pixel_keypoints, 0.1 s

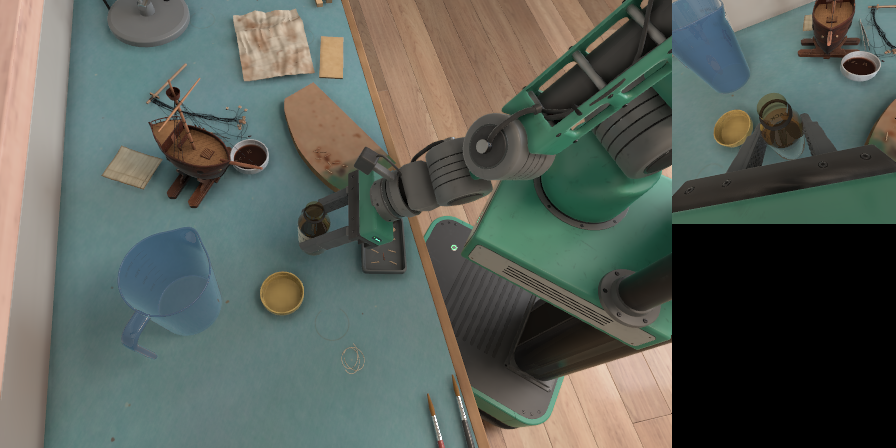R -41 8 746, -76 29 58, 1 -89 45, 49. Camera 726, 5 -45 -89

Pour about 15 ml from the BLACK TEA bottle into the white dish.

R533472501473530503475482497
